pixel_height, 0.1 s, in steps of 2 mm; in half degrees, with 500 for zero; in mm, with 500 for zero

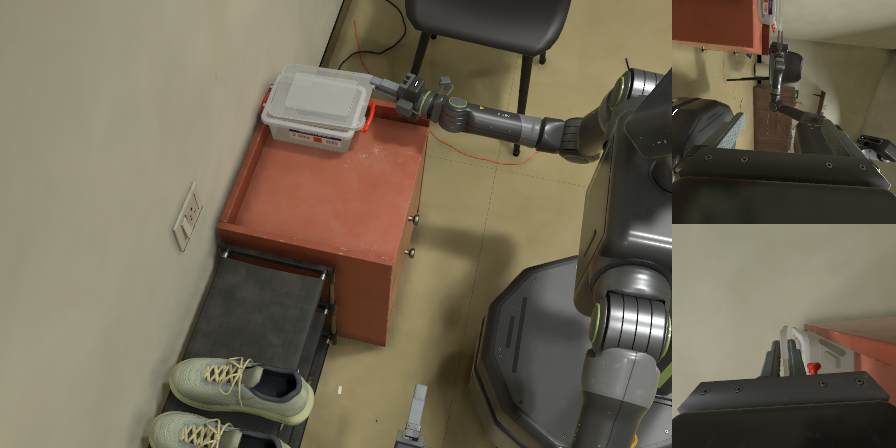R 67 1432 1285, -87 2 49, 3 100 0, 10. L 121 1387 478, 26 0 97, 0 -100 0, 110. Camera 1956, -2 85 53, 100 2 0

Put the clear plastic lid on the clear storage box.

R374084261499501500490 L417402284
